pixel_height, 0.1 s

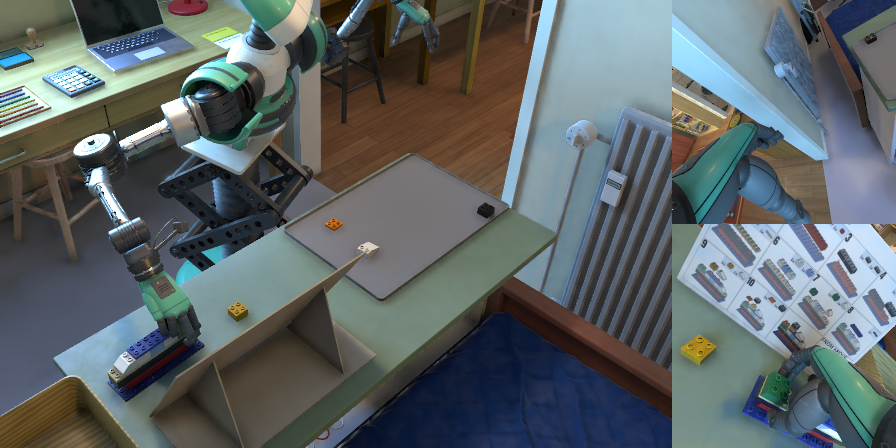R -301 1060 937, 0 100 1, 70 1 -72, 47, tips 15 16 125, 24 78 126, 6 77 125, -10 40 68, -22 39 59. L 245 905 1933, 0 100 0, -92 0 38, 96, tips 15 12 123, 21 -106 124, 4 -106 125, -13 -107 122, -28 -104 102. Base. Camera 1115, 1 64 77, 100 -1 0

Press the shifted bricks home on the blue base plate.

R179323071500500500501t500500500i500500500m500500500r500501500l500500499 L413044210 B500500500
